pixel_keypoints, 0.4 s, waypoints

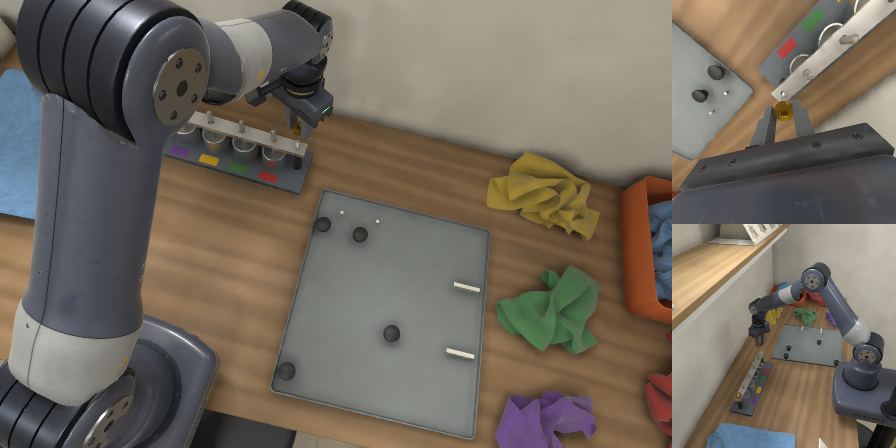R -71 -186 773, -11 37 92, -74 -65 17, 26. Base. Camera 812, 11 -37 -92

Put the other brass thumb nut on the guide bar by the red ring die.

R463304527469374524455355522 B500500500
